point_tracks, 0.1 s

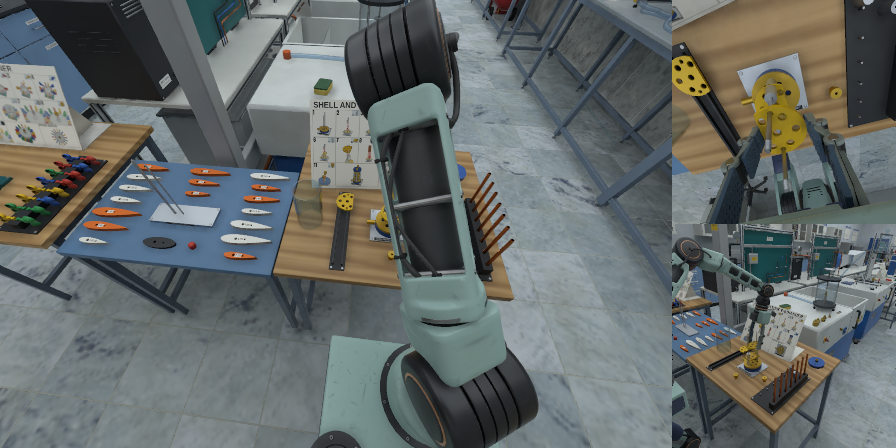R 191 -89 729, -4 77 63, 99 10 -7, 58. Base. Camera 704, 0 -59 -81
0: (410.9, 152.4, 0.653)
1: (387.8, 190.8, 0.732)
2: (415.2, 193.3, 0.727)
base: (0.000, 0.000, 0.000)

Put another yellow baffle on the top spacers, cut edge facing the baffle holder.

0: (408.7, 161.0, 0.675)
1: (388.2, 197.3, 0.754)
2: (411.6, 199.5, 0.750)
